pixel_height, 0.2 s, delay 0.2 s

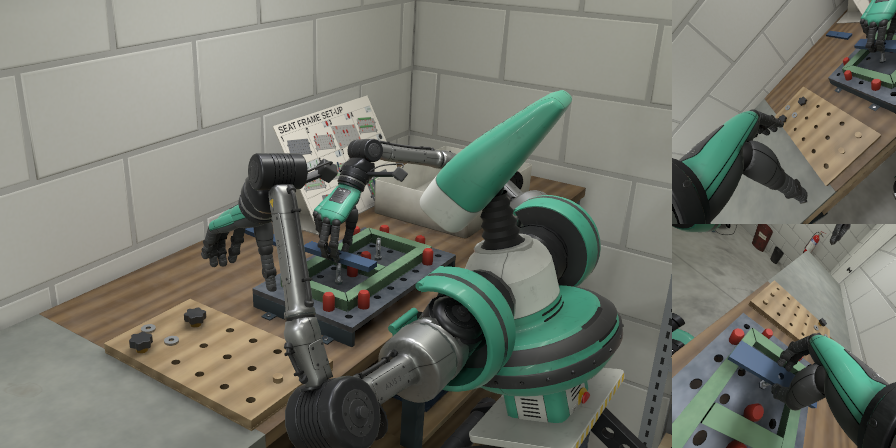R 12 685 1439, -2 100 -2, -59 -3 -81, 26, tips 15 27 124, 24 68 125, 7 69 124, -10 43 56, -22 42 51. L -131 534 1056, 0 100 1, 64 0 -77, 96, tips 15 12 123, 21 -106 124, 4 -106 125, -13 -107 122, -28 -104 102. Base. Camera 804, 0 40 92, 100 -1 0

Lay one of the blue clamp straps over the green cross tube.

R338252118500500500485t503527490i498486496m499487495r500500500l500500500 L249269270 B500500500
